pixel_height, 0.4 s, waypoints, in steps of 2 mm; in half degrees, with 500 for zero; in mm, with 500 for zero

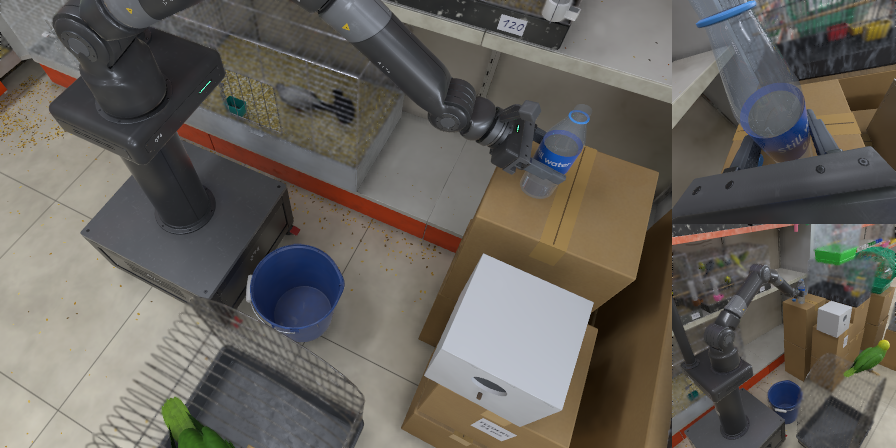R 382 676 514, 89 37 -28, -30 1 -95, 58. Camera 1579, -2 86 50, 100 2 0

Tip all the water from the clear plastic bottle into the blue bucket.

R566148471500500500494
